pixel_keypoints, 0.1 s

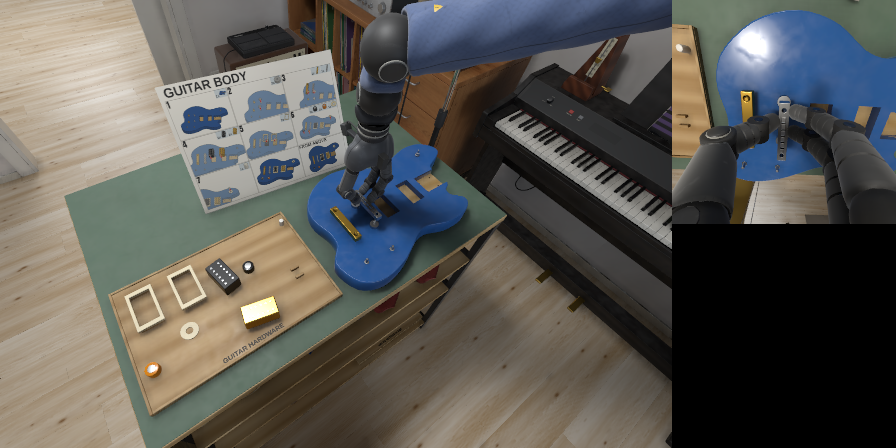R 61 -68 798, -5 59 80, 82 -44 37, 10, tips 0 -17 176, 15 15 178, -15 15 178. Base. Camera 699, 5 -59 -81

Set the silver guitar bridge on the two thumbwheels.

R531398501521458504528453499t500507497i500495498m500495498 B500500500
